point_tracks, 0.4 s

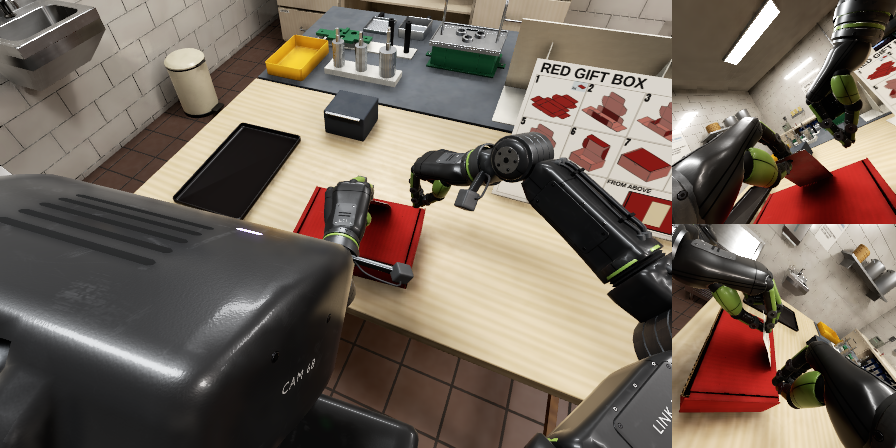R 163 -44 749, -7 54 84, -74 -60 32, 0, tips 15 46 122, 24 49 125, 5 47 124, -9 40 60, -21 40 54. L 57 -47 734, 24 -17 95, -3 98 18, 0, tips 12 -42 123, 21 -50 124, 8 -52 125, -10 -43 56, -22 -41 51. Base. Camera 1549, -5 -63 -77
0: (438.8, 157.2, 0.648)
1: (424.5, 202.9, 0.746)
2: (416.1, 196.8, 0.752)
3: (0.015, 0.046, 0.122)
4: (0.024, 0.049, 0.125)
5: (0.005, 0.047, 0.124)
6: (-0.009, 0.040, 0.060)
7: (-0.021, 0.040, 0.054)
10: (352.2, 206.0, 0.619)
11: (365.0, 203.1, 0.736)
12: (365.5, 192.4, 0.732)
13: (0.012, -0.042, 0.123)
14: (0.021, -0.050, 0.124)
15: (0.008, -0.052, 0.125)
16: (-0.010, -0.043, 0.056)
17: (-0.022, -0.041, 0.051)
base: (0.000, 0.000, 0.000)

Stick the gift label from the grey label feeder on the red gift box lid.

0: (438.9, 157.2, 0.648)
1: (424.6, 202.9, 0.746)
2: (416.1, 196.8, 0.752)
3: (0.019, 0.072, 0.109)
4: (0.019, 0.035, 0.118)
5: (0.005, 0.035, 0.117)
6: (-0.010, 0.041, 0.056)
7: (-0.021, 0.042, 0.051)
10: (349.6, 219.7, 0.622)
11: (362.7, 214.7, 0.739)
12: (363.2, 204.1, 0.735)
13: (0.019, -0.064, 0.113)
14: (0.020, -0.040, 0.119)
15: (0.005, -0.039, 0.117)
16: (-0.010, -0.042, 0.056)
17: (-0.021, -0.041, 0.051)
